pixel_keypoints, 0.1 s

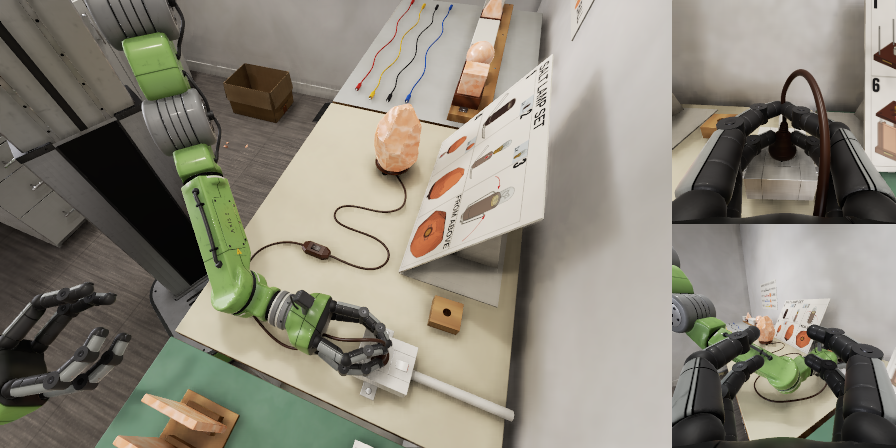R -287 114 385, 80 -57 19, 58 67 -46, 49, tips 19 -33 147, 18 32 146, -18 32 147, -18 -32 147. L 66 193 487, 92 31 -23, -38 75 -54, 0, tips 19 2 145, 18 -8 148, -18 -15 146, -18 14 146. Base. Camera 590, -4 -58 -82

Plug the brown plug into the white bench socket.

R167737500258605502273677497t500500500i500501500m500500500r500500500 L473642518539696522543677522t500475484i500540470m500538477r500461476 B500500500
